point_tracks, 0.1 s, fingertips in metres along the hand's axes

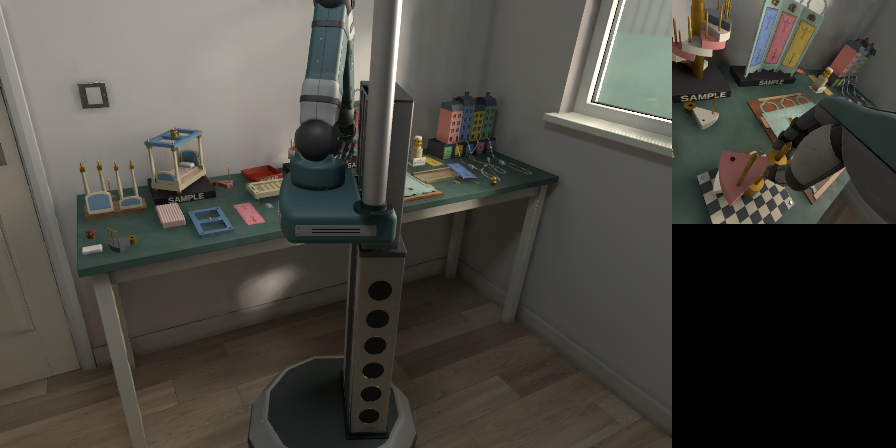R 19 -222 1612, -24 79 57, 52 -39 76, 18, tips 14 27 124, 21 61 126, 3 59 125. Base. Camera 1479, 3 -89 -45
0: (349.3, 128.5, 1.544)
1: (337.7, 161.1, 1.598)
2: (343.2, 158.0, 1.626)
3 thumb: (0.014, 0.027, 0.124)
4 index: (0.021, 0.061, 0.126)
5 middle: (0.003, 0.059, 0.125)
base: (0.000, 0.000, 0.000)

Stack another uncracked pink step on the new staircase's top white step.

0: (349.2, 130.5, 1.547)
1: (338.8, 162.4, 1.607)
2: (342.0, 160.6, 1.624)
3 thumb: (0.018, 0.045, 0.119)
4 index: (0.021, 0.045, 0.120)
5 middle: (0.004, 0.057, 0.125)
